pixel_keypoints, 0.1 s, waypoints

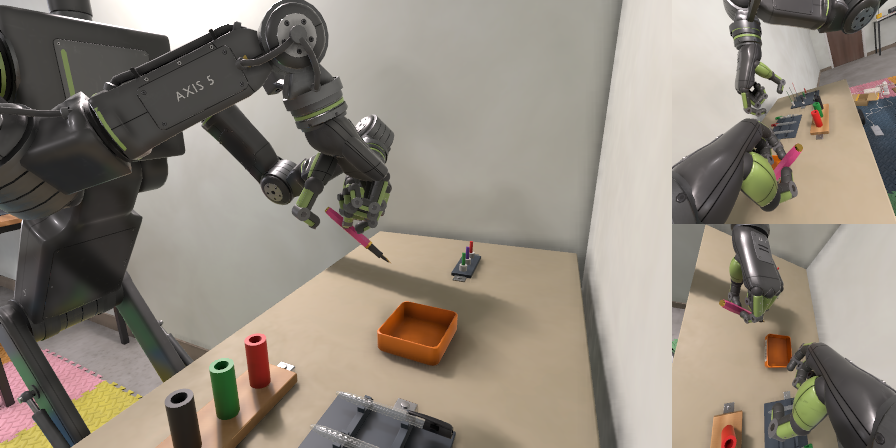R 1 10 477, -20 97 14, 87 11 48, 33, tips 15 14 109, 16 81 110, 6 43 74, -10 40 66, -21 39 60. L 18 12 633, -21 98 -4, -1 4 100, 6, tips 18 -29 107, 19 -55 108, 6 -44 66, -10 -41 59, -22 -41 54. Base. Camera 1087, -4 -96 -27

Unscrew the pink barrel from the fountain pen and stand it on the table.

R518367500480507499516513499t500500500i500500500m500500500r500500500l500500500 L518408497501512474500509482t500499499i501504498m500500500r500499499l500500499 B500500500
